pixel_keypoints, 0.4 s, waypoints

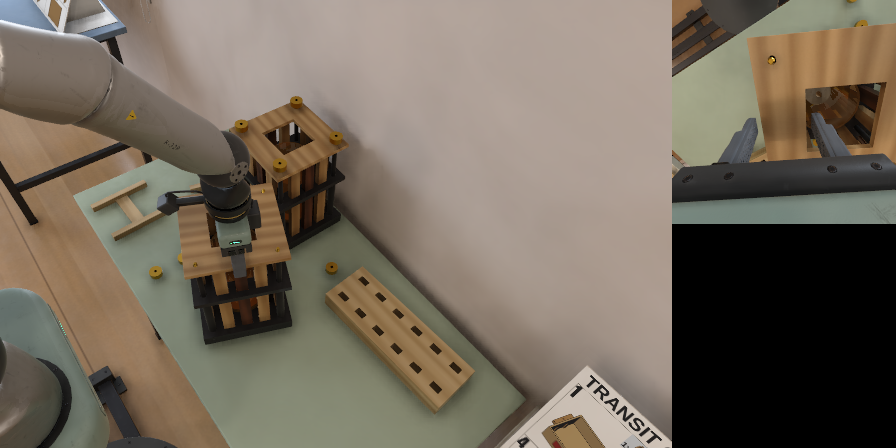R -169 50 872, -6 62 78, -26 -76 59, 62. Base. Camera 985, 6 -62 -78

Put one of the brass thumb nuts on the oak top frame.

R384447469396543477389497467 B500500500
